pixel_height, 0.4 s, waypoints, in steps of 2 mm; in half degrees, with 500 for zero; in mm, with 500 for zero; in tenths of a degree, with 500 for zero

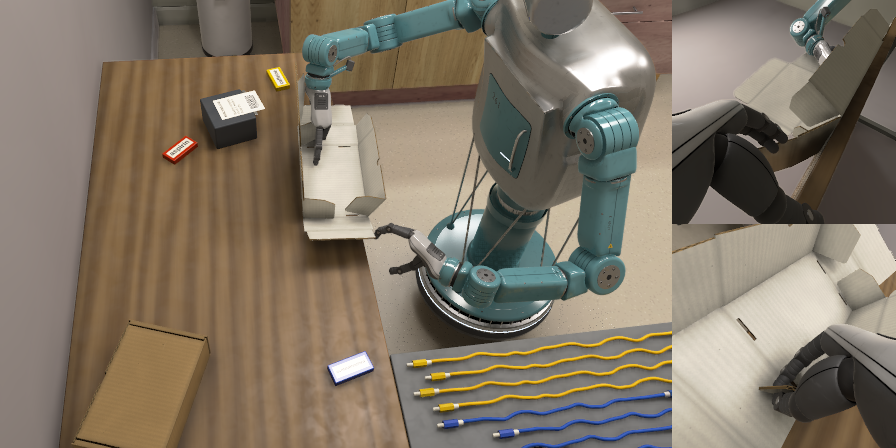R 17 1136 1190, -15 96 23, 13 25 -96, 38, tips 11 46 122, 18 58 121, 2 140 111. L 183 1138 818, -78 59 23, 41 75 -53, 80, tips 15 1 125, 22 -95 125, 5 -93 126. Base. Camera 1940, 5 79 62, 100 -6 0

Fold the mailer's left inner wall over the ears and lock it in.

R316135392514503499485t510522489i502482490m493486509 L383219426535495466501t500499500i500500500m499496500 B500500500
